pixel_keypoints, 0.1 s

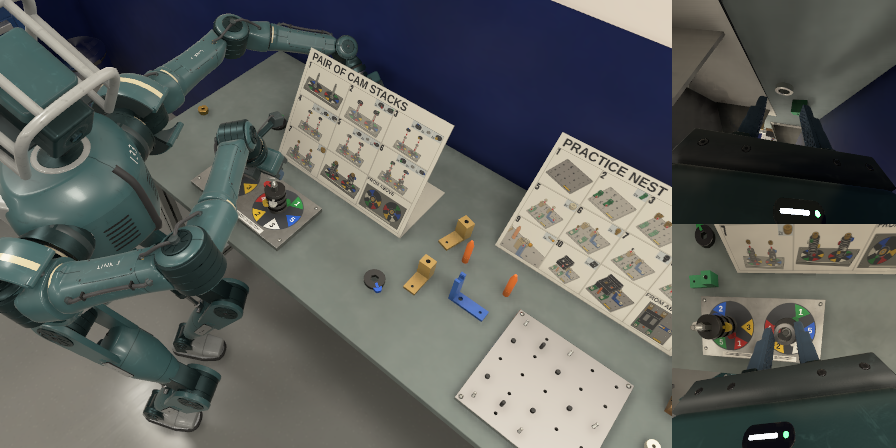R -146 -120 1182, 20 21 96, 89 36 -27, 29. L 109 -284 1432, 42 88 23, 81 -48 35, 47. Base. Camera 1038, 0 -59 -81

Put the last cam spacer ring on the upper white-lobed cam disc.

R418401510429422508443430510 L521285500 B500500500
